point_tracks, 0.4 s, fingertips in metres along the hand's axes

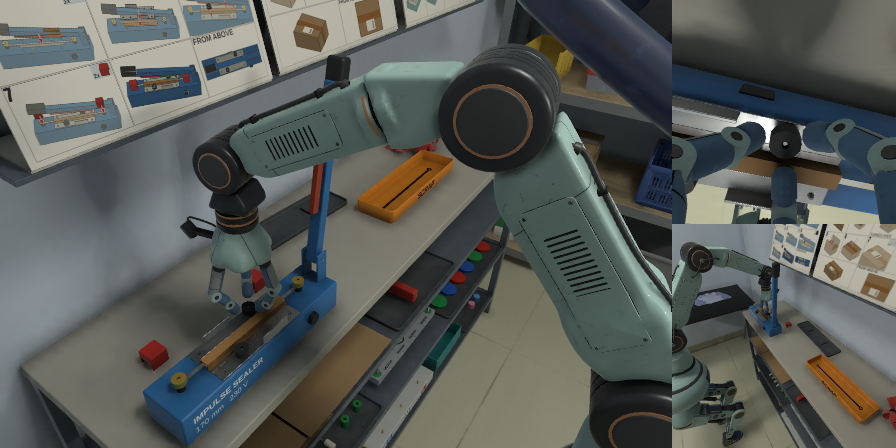R -142 122 802, -1 82 57, 78 -34 52, 29, tips 0 -22 147, 19 11 147, -19 11 147. Base. Camera 1489, 1 -82 -57
0: (239.0, 238.5, 0.734)
1: (232.7, 305.6, 0.789)
2: (259.3, 292.8, 0.814)
3 thumb: (0.000, -0.022, 0.147)
4 index: (0.019, 0.011, 0.147)
5 middle: (-0.019, 0.011, 0.147)
base: (0.000, 0.000, 0.000)

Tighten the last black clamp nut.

0: (239.1, 238.6, 0.734)
1: (244.6, 309.8, 0.782)
2: (247.7, 288.7, 0.822)
3 thumb: (0.000, -0.023, 0.147)
4 index: (0.019, 0.012, 0.147)
5 middle: (-0.019, 0.012, 0.147)
